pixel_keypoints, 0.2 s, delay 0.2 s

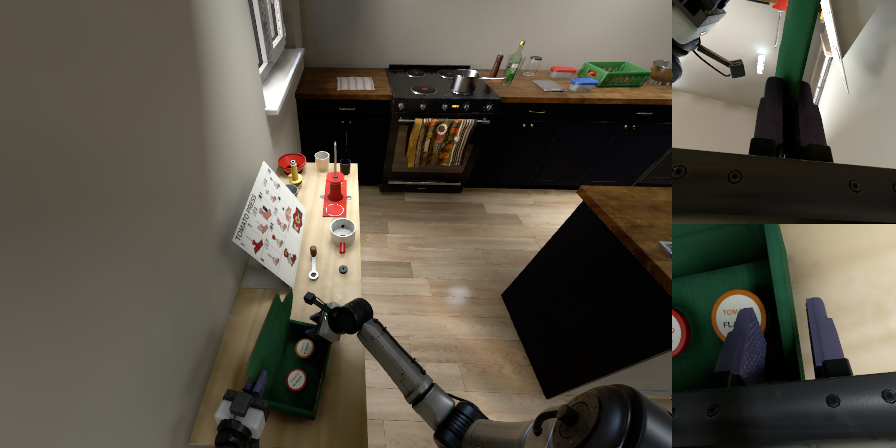R -64 306 803, -65 41 64, 22 -70 68, 34. L -178 358 628, 22 -50 84, -97 -17 15, 7. Base. Camera 864, 0 -70 -72

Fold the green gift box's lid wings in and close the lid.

R501611437470637446477612448 L396817500417724501430730499 B500500500
